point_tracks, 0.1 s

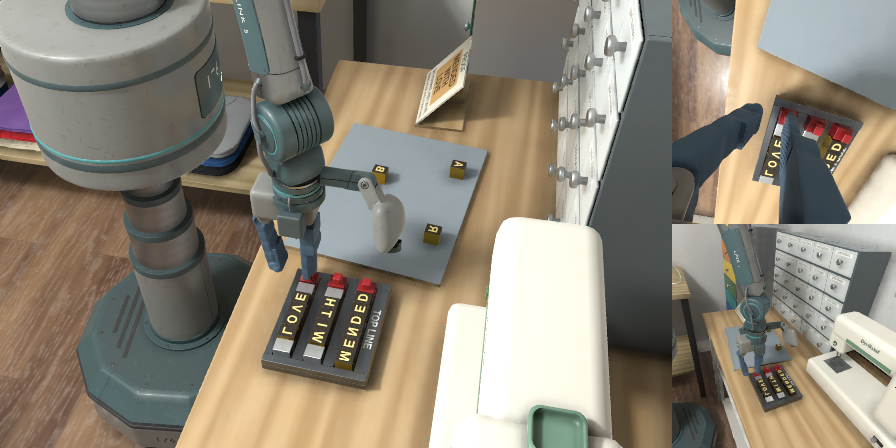R -44 58 1034, 3 71 70, 97 16 -20, 28. Camera 1581, -2 -71 -70
0: (298.2, 201.9, 0.950)
1: (287.4, 261.6, 1.038)
2: (319.9, 267.3, 1.029)

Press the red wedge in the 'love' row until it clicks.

0: (305.7, 198.6, 0.943)
1: (294.1, 259.1, 1.031)
2: (326.9, 264.8, 1.022)
